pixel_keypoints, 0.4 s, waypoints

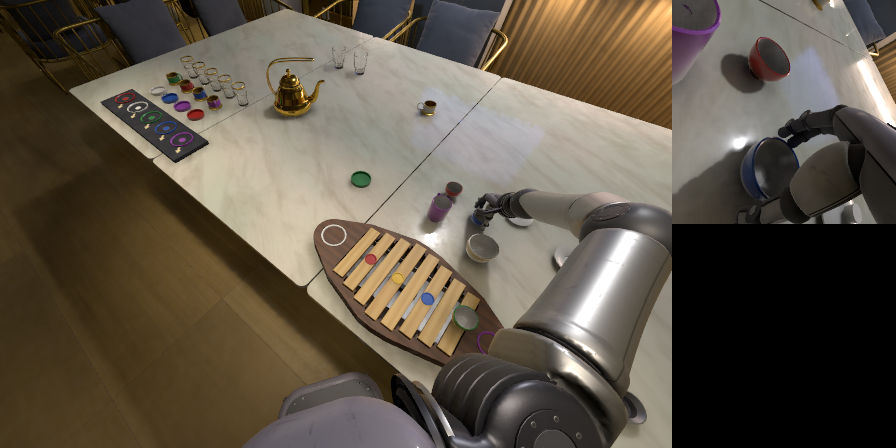R 443 -24 800, 0 58 82, 17 -81 57, 70, tips 12 -2 105, 20 80 105, 5 80 105, -8 34 55. Base. Head -15 55. Camera 675, 0 -57 -82

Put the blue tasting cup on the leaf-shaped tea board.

R663446500644501508641474493t502511500i498490501m498489500r500500500 B500500500
